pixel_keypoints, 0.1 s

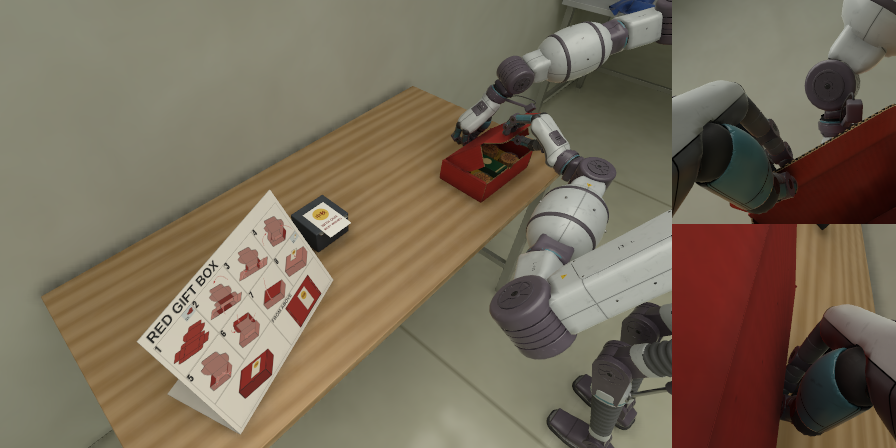R 431 -270 1420, 5 44 90, -91 39 -13, 0, tips 18 53 152, 29 63 154, 6 63 153. L 491 -250 1194, -43 -15 89, 31 90 30, 0, tips 22 -49 153, 30 -68 155, 6 -68 153. Base. Camera 1697, -4 -69 -72

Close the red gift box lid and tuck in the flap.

R638343499632377500627380500t505521492i500486494m500495497 L712362503675370503673360503t500490497i499510497m500501499 B500500500
